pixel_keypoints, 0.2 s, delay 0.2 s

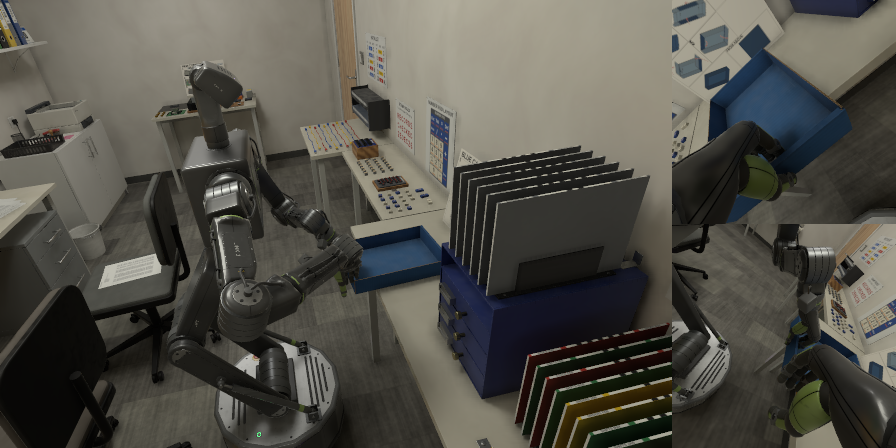R 20 178 1112, 10 85 52, -7 -51 86, 32, tips 15 23 124, 21 70 126, 4 71 125, -13 71 122, -27 73 109. L 41 156 1336, 5 87 50, -99 11 -9, 3, tips 15 -36 125, 21 -55 126, 4 -54 125, -12 -52 122, -28 -50 109. Base. Camera 834, -10 -86 -50

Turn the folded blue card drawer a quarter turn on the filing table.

R502541500507600503505585497t500500500m500500500l500500500 L509513491505559491515557492t500510500i500487500m500490500r500490500l499489500 B500500500
